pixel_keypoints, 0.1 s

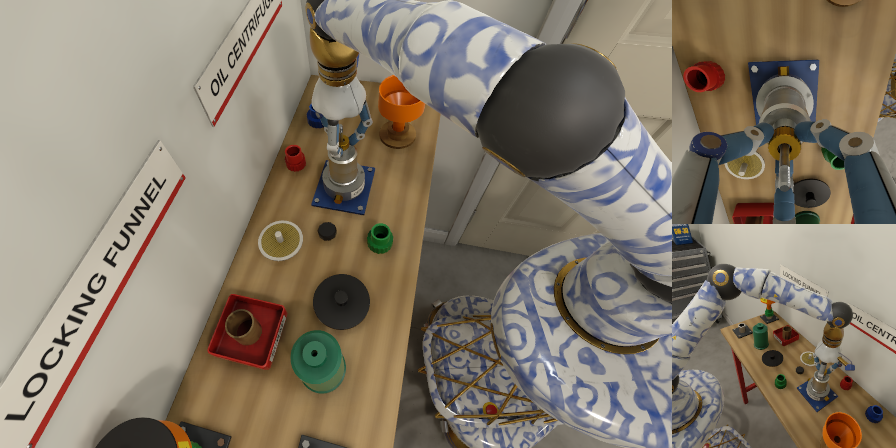R 10 -159 689, 5 50 86, 70 60 -39, 24, tips 0 -19 147, 18 10 146, -18 11 147. Base. Camera 665, -6 -50 -86

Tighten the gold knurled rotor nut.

R502298497495365499512386495t500500500i501501500m499500500 B500500500
